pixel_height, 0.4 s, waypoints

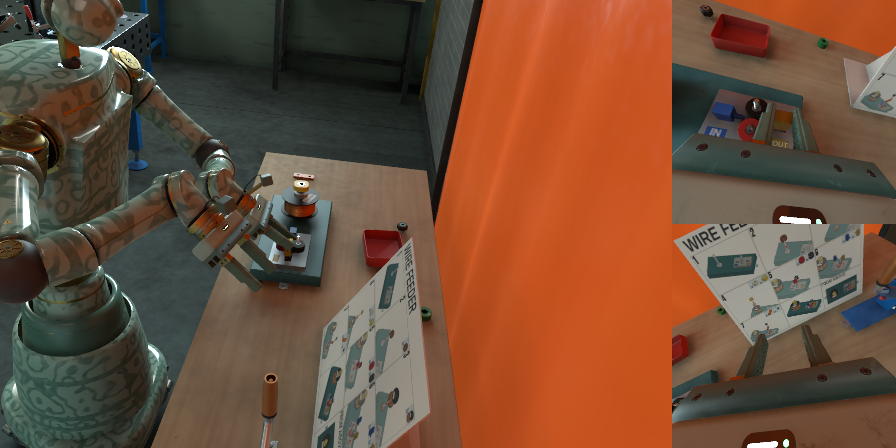R -72 669 850, 76 59 -26, -33 1 -94, 48. L -36 793 1146, 81 58 -7, -6 -3 -100, 23. Base. Camera 886, 5 54 84, 100 -9 0

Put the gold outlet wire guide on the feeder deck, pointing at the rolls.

R261274217 L288243086501501500477 B500500500
